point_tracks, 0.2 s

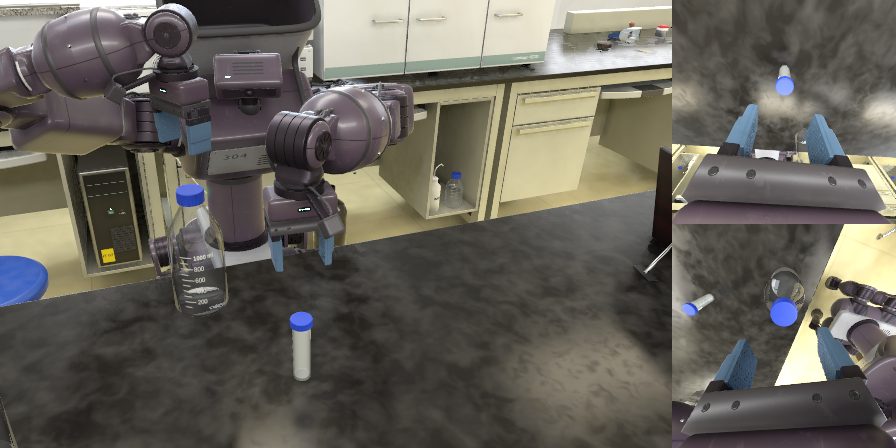R -251 -140 981, -1 88 47, -73 -33 60, 76. L -50 45 858, -1 89 46, -96 12 -24, 60. Camera 683, 2 -88 -48
0: (174.7, 64.9, 0.925)
1: (200.3, 145.3, 0.953)
2: (166.8, 131.3, 1.010)
10: (298.4, 177.4, 0.803)
11: (273.0, 257.6, 0.849)
12: (326.9, 250.3, 0.868)

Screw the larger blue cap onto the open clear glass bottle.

0: (173.6, 54.9, 0.916)
1: (199.4, 136.3, 0.944)
2: (165.8, 122.6, 1.002)
10: (298.7, 179.0, 0.803)
11: (273.2, 259.0, 0.849)
12: (327.1, 251.7, 0.869)
